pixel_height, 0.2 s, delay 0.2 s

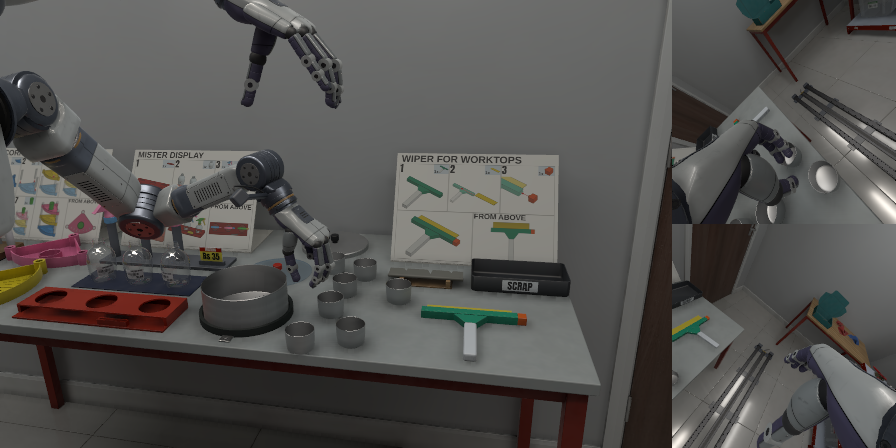R -62 75 734, 0 100 0, 98 0 -20, 96, tips 15 -12 123, 21 106 124, 4 106 125, -13 107 122, -28 104 102. L -73 437 962, -5 100 0, -91 -5 42, 25, tips 15 -27 124, 24 -67 125, 6 -67 125, -10 -40 66, -21 -39 60. Base. Camera 583, -1 33 95, 100 4 0

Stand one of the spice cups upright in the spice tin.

R289096508 L307289133502506498499t500500500i500500500m500499500r500500500l500500500
